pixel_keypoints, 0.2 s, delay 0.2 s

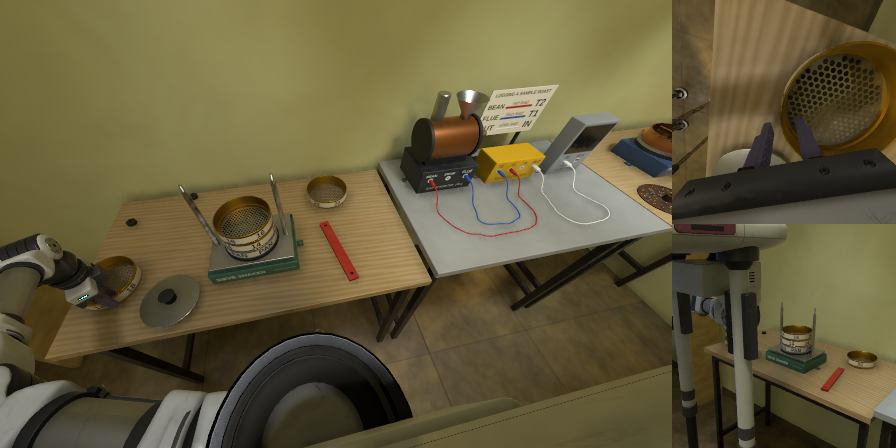R -612 202 658, -1 64 77, -66 -58 47, 31. Base. Camera 674, 0 -64 -77

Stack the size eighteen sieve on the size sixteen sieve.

R245582517280616526279608504
